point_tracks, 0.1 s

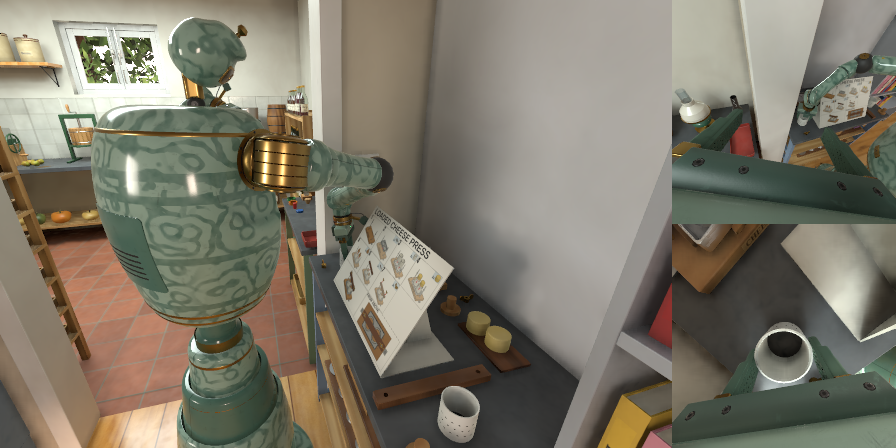R 47 109 1167, 16 93 32, -25 35 -90, 66. L -325 -379 1188, 89 45 6, -17 46 -87, 110. Base. Camera 593, -1 -93 -38
0: (342.6, 222.2, 1.128)
1: (349.9, 247.2, 1.206)
2: (345.0, 257.3, 1.128)
10: (221.2, 109.0, 1.180)
11: (242.7, 127.1, 1.132)
12: (256.6, 120.7, 1.244)
base: (0.000, 0.000, 0.000)

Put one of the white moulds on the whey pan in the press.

0: (342.6, 220.7, 1.127)
1: (349.9, 246.0, 1.203)
2: (345.1, 255.7, 1.127)
10: (221.2, 109.0, 1.180)
11: (242.7, 127.1, 1.131)
12: (256.6, 120.7, 1.244)
